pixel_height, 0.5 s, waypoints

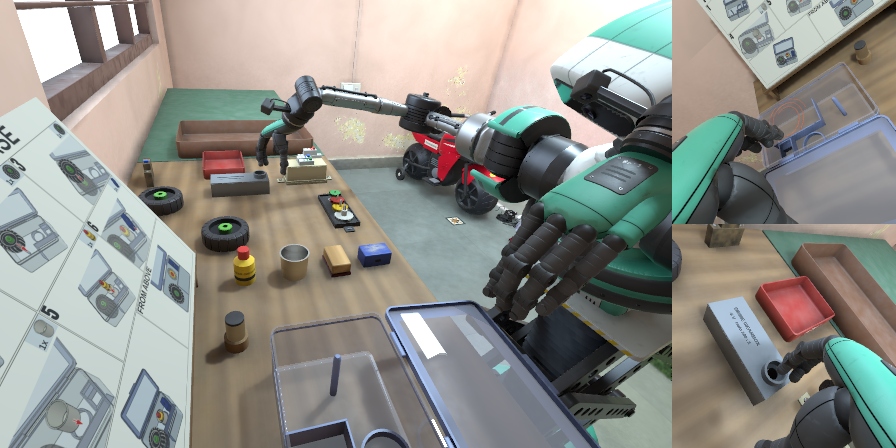R -140 360 871, -2 100 -8, -73 4 68, 68, tips 15 6 125, 24 88 126, 6 88 125, -10 40 66, -21 39 60. L 227 214 274, 1 100 0, 92 -1 39, 96, tips 15 12 123, 21 -106 124, 4 -106 125, -13 -107 122, -28 -104 102. Base. Camera 452, 4 52 85, 100 -8 0

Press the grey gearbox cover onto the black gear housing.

R238164078507558496499t500500500i500500500m500500500r500500500l500500500 L540277237500500500500 B500500500
